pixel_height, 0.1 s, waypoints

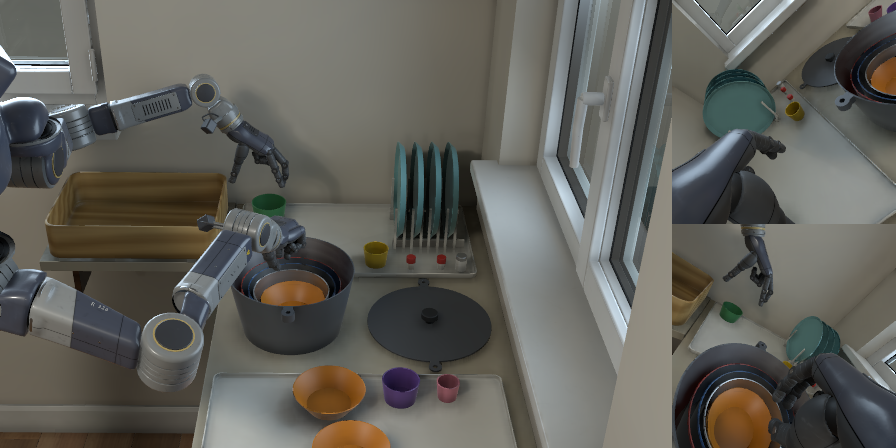R -102 1009 1548, 10 96 27, 33 -29 90, 17, tips 15 31 124, 24 62 125, 6 63 125, -10 40 64, -22 39 59. L -171 1015 1889, -1 100 0, -100 -1 8, 96, tips 15 10 124, 24 -104 125, 6 -104 125, -10 -40 66, -22 -39 59. Base. Camera 1206, 0 51 86, 100 -1 0

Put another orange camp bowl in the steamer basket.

R279262197500500500499t500500500i500500500m500500500r500500501l501500501 L256179192t500500500i500500500m500500500r500500500l500500499 B500500500
